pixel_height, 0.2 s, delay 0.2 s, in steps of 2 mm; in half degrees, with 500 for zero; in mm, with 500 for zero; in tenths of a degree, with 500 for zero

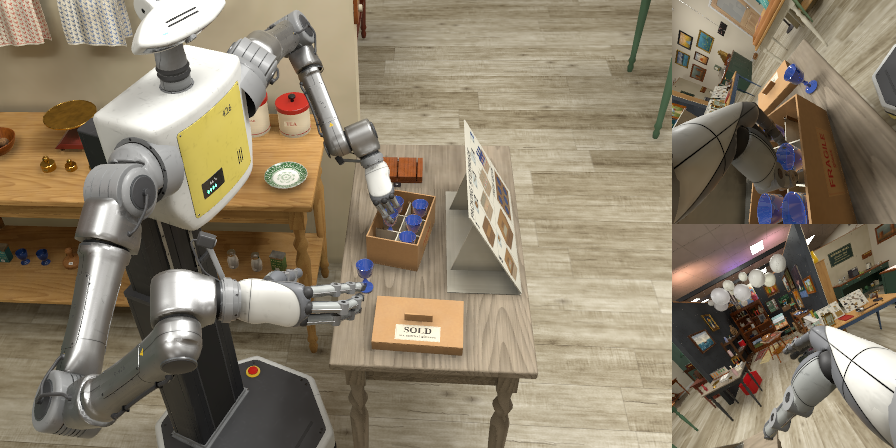R -64 828 800, 59 43 69, 79 -14 -59, 104, tips 9 -10 133, 25 112 135, 7 113 135, -11 113 131. L 71 1338 1542, 34 94 5, -11 -1 99, 24, tips 14 -20 134, 17 -74 135, 7 -48 68, -11 -46 60. Base. Camera 2238, -4 66 75, 100 6 0

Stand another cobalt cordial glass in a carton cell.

R324280705500500500500 L388216444500500500499t500501500i500499500m500500500r500500500 B500500500
